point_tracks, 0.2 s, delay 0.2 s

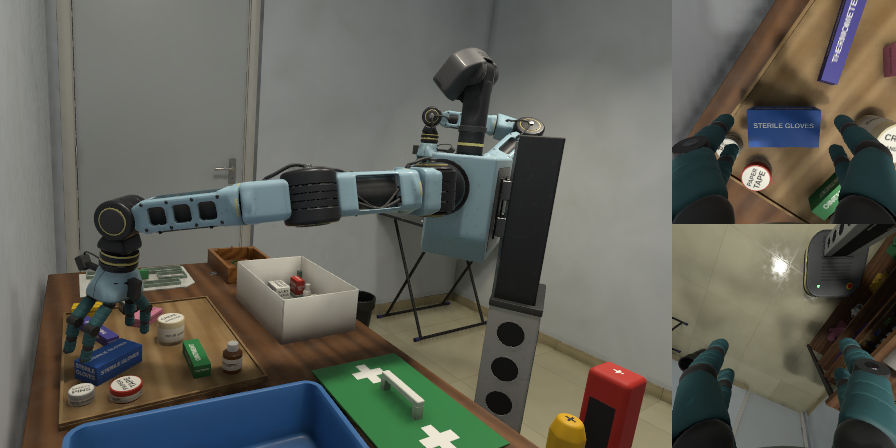R 309 -148 1479, -8 98 19, -47 13 -88, 112, tips 19 -66 131, 19 66 131, -19 66 131, -19 -66 131. L -397 196 743, -24 94 24, 37 -15 92, 104, tips 19 60 131, 19 -60 131, -19 -60 131, -19 60 131. Base. Camera 439, 8 -98 -19
0: (427.5, 146.0, 1.456)
1: (428.4, 180.0, 1.537)
2: (417.8, 181.6, 1.421)
3: (0.019, -0.066, 0.131)
4: (0.019, 0.066, 0.131)
5: (-0.019, 0.066, 0.131)
6: (-0.019, -0.066, 0.131)
10: (116.5, 272.3, 0.714)
11: (137.0, 321.8, 0.800)
12: (75.9, 349.4, 0.686)
13: (0.019, 0.060, 0.131)
14: (0.019, -0.060, 0.131)
15: (-0.019, -0.060, 0.131)
16: (-0.019, 0.060, 0.131)
base: (0.000, 0.000, 0.000)

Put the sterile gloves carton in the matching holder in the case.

0: (427.5, 146.0, 1.456)
1: (428.4, 180.0, 1.537)
2: (417.7, 181.6, 1.421)
10: (116.5, 281.6, 0.716)
11: (136.8, 329.4, 0.804)
12: (76.4, 358.8, 0.689)
15: (-0.019, -0.061, 0.131)
